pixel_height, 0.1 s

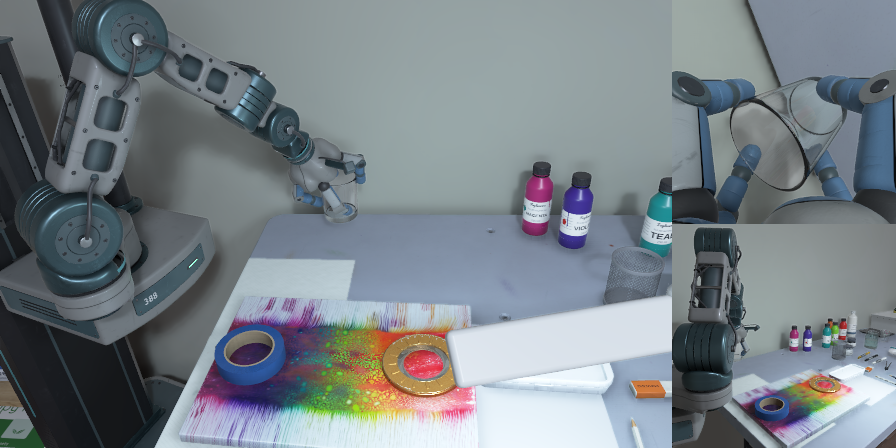R -37 522 1019, 38 78 50, -90 45 -2, 80, tips 0 -48 157, 52 0 158, 0 51 158, -48 0 157. Camera 634, -4 51 86, 100 8 0

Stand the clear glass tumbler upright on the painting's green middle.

R337191114501502501485t500509499i482501496m501482496r514501497
